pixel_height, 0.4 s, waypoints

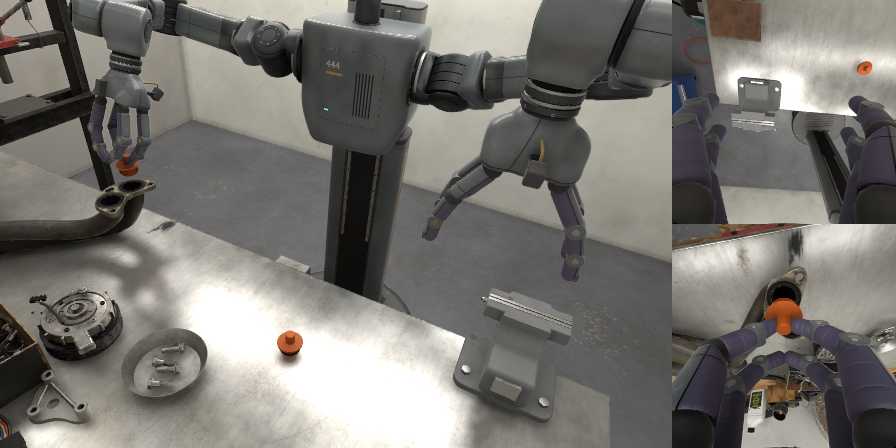R -441 469 850, -19 94 -29, 84 0 -55, 12, tips 22 -15 175, 22 16 175, -22 8 172, -22 -7 172. L 240 341 455, 0 100 0, -93 0 38, 151, tips 22 88 176, 22 -88 176, -22 -88 176, -22 88 176. Camera 682, 4 59 81, 100 -7 0

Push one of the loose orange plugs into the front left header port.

R117161199500500500488t500515493i500479491m500487494r500512494 L499238341
